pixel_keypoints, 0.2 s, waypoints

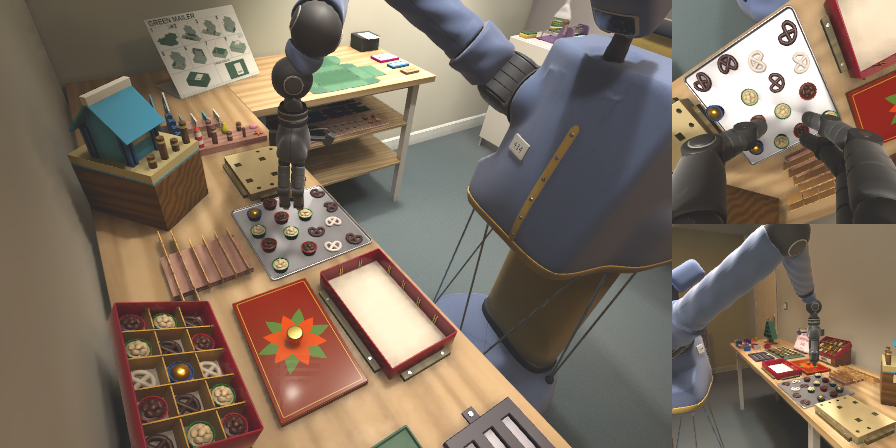R -95 -71 898, -5 76 65, -3 65 -76, 44, tips 0 -34 176, 15 32 178, -15 32 178. Base. Camera 674, 5 -76 -65

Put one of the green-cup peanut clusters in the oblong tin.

R455390508457445510454471505t500500501i500500501m500500501 B500500500
